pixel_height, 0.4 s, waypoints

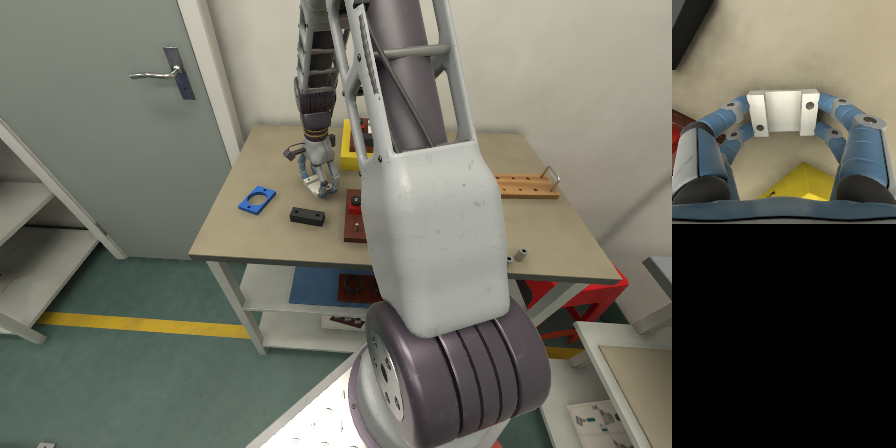R -49 525 636, 0 100 1, -57 -1 82, 71, tips 18 -44 147, 18 43 147, -18 43 147, -18 -44 147. Base. Camera 543, 0 74 67, 100 0 0

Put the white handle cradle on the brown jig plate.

R318178034500500500485t500510499i500483498m500483498r500518498 B500500500
